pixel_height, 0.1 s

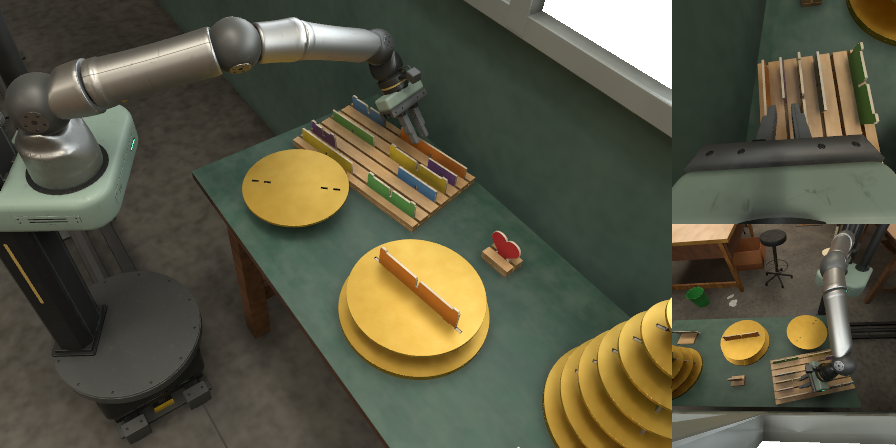R 196 951 1094, 46 79 -41, -73 7 -68, 20. Base. Camera 1054, 0 76 65, 100 0 0

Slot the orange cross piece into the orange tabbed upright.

R417127093498500496500 B500500500
